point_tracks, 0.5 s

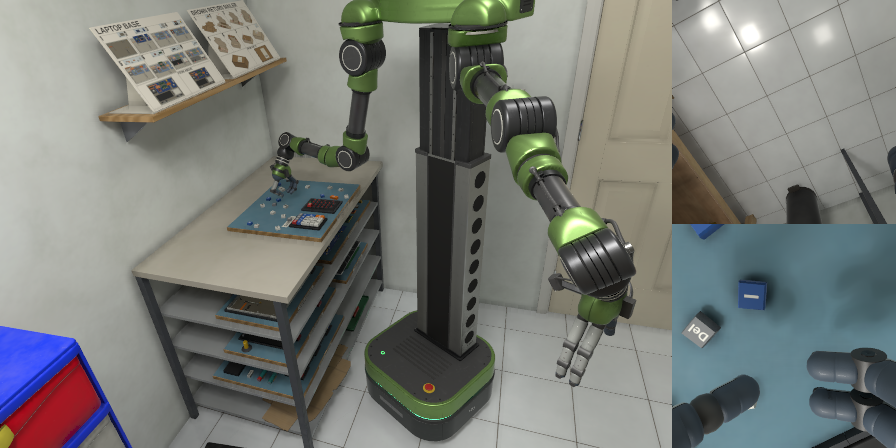R -222 -129 1990, 13 85 51, 72 -43 54, 26, tips 0 -22 130, 12 21 131, -12 21 130. L 439 218 770, 10 86 50, 77 -38 51, 126, tips 0 75 145, 12 -74 147, -12 -74 147. Base. Camera 906, -10 -86 -49
0: (280.2, 169.6, 1.929)
1: (281.2, 196.2, 1.978)
2: (289.3, 192.1, 2.003)
3: (0.000, -0.022, 0.130)
4: (0.012, 0.021, 0.131)
5: (-0.012, 0.021, 0.130)
10: (603.2, 294.9, 0.710)
11: (608.6, 328.0, 0.807)
12: (567.7, 372.5, 0.733)
13: (0.000, 0.075, 0.145)
14: (0.012, -0.074, 0.147)
15: (-0.012, -0.074, 0.147)
base: (0.000, 0.000, 0.000)

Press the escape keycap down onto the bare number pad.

0: (272.4, 170.4, 1.958)
1: (272.2, 196.4, 2.008)
2: (281.4, 193.3, 2.027)
10: (603.5, 295.3, 0.710)
11: (608.8, 328.3, 0.807)
12: (567.9, 372.9, 0.733)
base: (0.000, 0.000, -0.001)
